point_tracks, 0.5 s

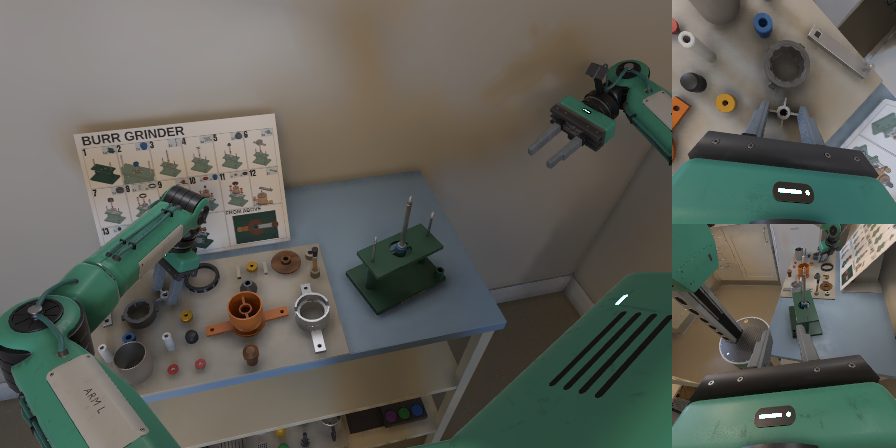R 401 -134 902, -76 64 0, -52 -63 58, 36. L -363 145 991, -33 85 41, -73 -50 45, 43. Base. Camera 841, 3 -70 -71
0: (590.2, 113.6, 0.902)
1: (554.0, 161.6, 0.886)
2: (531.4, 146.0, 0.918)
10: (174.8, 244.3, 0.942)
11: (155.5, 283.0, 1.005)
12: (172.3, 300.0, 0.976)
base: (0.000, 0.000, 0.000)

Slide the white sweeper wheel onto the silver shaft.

0: (590.1, 113.5, 0.902)
1: (553.9, 161.6, 0.886)
2: (531.4, 146.0, 0.918)
10: (179.3, 238.8, 0.930)
11: (160.7, 278.8, 0.992)
12: (174.1, 293.7, 0.967)
